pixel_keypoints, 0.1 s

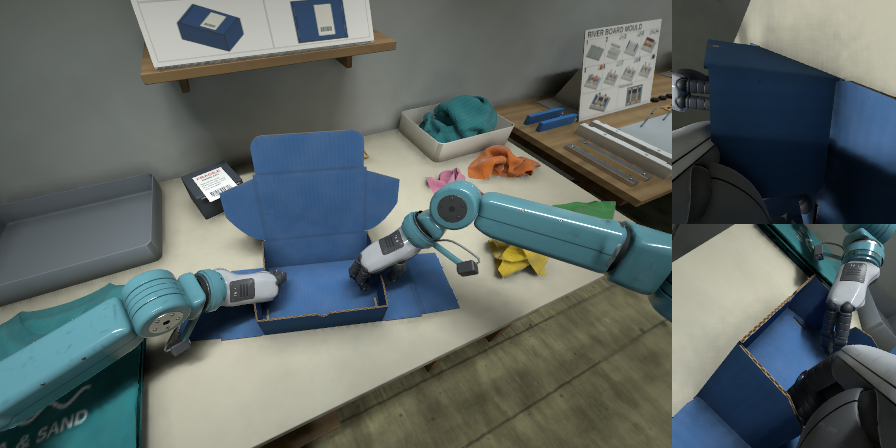R 80 115 568, -1 63 77, -99 10 -9, 26, tips 15 27 124, 21 67 125, 4 67 125. L -140 113 584, -1 -2 100, -100 4 -1, 0, tips 12 -42 122, 26 -52 125, 5 -53 125. Base. Head 0 47. Camera 1328, 0 -68 -73

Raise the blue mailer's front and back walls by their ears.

R548542490550577511526581511t500500500i500500500m500500500 L415606523426584518436583519t507475488i493516492m500509495 B500500500
